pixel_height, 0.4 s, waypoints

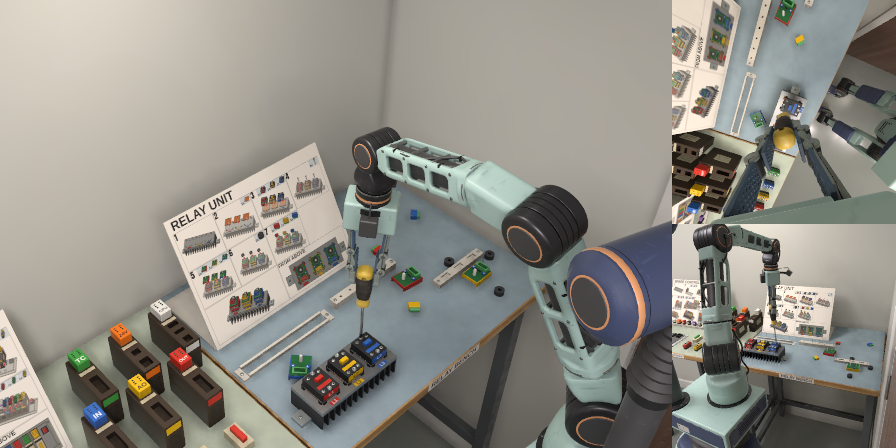R 96 1114 1148, -2 100 -3, 99 1 -16, 31. Base. Camera 1382, 2 65 76, 100 -4 0

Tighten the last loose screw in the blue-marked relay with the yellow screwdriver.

R363272266500599500491 B500500500
